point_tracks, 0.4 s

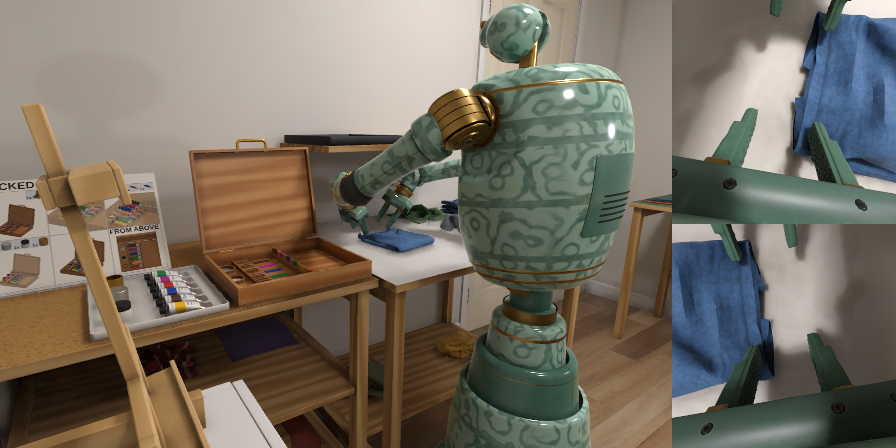R 182 -8 1567, -56 83 -1, -62 -41 67, 48. L 86 16 1489, 31 67 68, 62 40 -67, 53. Base. Camera 397, 0 -97 -23
0: (400.1, 194.8, 1.568)
1: (389.0, 224.6, 1.545)
2: (376.6, 217.4, 1.590)
10: (349.3, 204.2, 1.408)
11: (365.4, 231.5, 1.464)
12: (352.1, 223.3, 1.514)
base: (0.000, 0.000, 0.000)

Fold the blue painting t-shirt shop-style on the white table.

0: (406.0, 190.0, 1.551)
1: (399.7, 222.6, 1.511)
2: (378.0, 210.8, 1.588)
10: (351.9, 199.5, 1.380)
11: (372.3, 230.3, 1.420)
12: (350.5, 217.8, 1.499)
